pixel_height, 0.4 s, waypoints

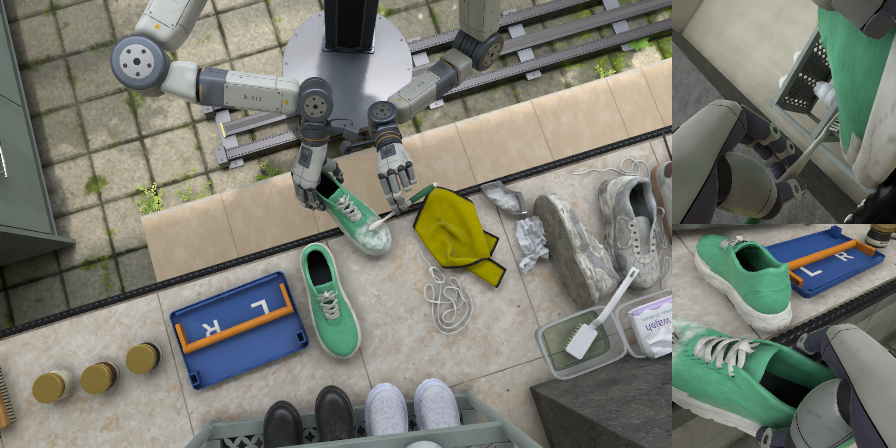R -9 1026 207, 41 86 -30, -59 0 -81, 57, tips 15 13 124, 20 85 126, 4 85 125, -12 83 121, -27 83 109. L 146 1003 171, 36 20 -91, 23 93 29, 6, tips 17 -34 125, 24 -58 126, 6 -52 123, -10 -43 56, -22 -42 51. Base. Camera 1066, 0 99 13, 100 0 0

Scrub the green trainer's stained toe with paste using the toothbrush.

R329191041500500500485t500528495i501486499m500491499r500495499l500500500 L385218080523500477494t496493497i499507498m500501499r500500501l500500501 B500500500
